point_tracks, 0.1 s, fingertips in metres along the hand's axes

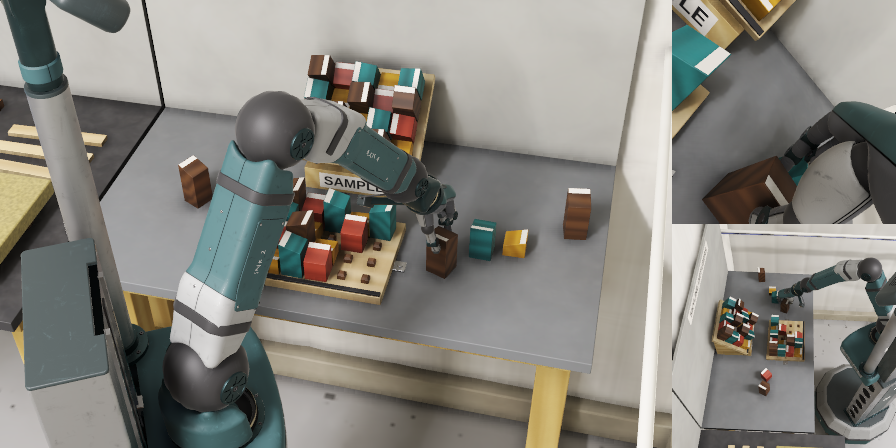R 185 21 1762, 20 78 59, 46 -61 65, 23, tips 16 20 124, 15 72 125, 6 44 67. Base. Camera 1270, -4 -75 -66
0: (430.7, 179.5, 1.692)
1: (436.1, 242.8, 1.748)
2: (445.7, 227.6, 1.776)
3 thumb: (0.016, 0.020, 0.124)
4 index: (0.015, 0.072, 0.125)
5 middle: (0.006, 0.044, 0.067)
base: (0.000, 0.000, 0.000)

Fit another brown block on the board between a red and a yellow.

0: (419.4, 181.7, 1.697)
1: (438.8, 240.5, 1.753)
2: (442.3, 229.8, 1.773)
3 thumb: (0.015, 0.024, 0.123)
4 index: (0.016, 0.069, 0.124)
